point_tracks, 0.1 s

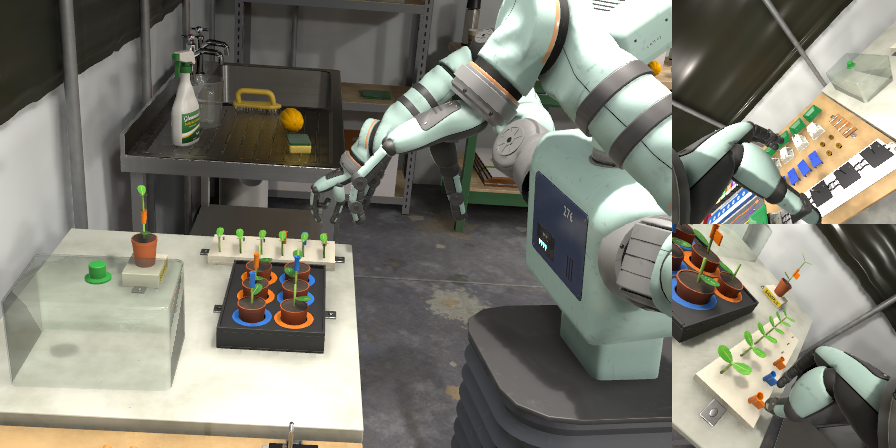R -22 -12 1594, -6 92 40, -100 -6 -2, 9, tips 13 24 105, 13 54 105, 6 37 62. L 71 -13 724, -6 92 40, 99 1 14, 81, tips 13 10 103, 18 -89 104, 3 -90 105. Base. Camera 704, 7 -92 -40
0: (327.7, 163.4, 1.546)
1: (331.3, 217.5, 1.595)
2: (317.5, 216.7, 1.594)
3: (0.013, 0.024, 0.105)
4: (0.013, 0.054, 0.105)
5: (0.006, 0.037, 0.062)
10: (422.3, 86.0, 0.676)
11: (459.1, 209.9, 0.731)
12: (356.9, 208.8, 0.717)
13: (0.013, 0.010, 0.103)
14: (0.018, -0.089, 0.104)
15: (0.003, -0.090, 0.105)
base: (0.000, 0.000, 0.000)

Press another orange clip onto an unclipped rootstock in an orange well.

0: (327.7, 168.8, 1.552)
1: (331.1, 222.6, 1.600)
2: (317.5, 221.8, 1.599)
3: (0.013, 0.024, 0.104)
10: (422.5, 86.1, 0.676)
11: (459.3, 209.9, 0.731)
12: (357.1, 208.9, 0.717)
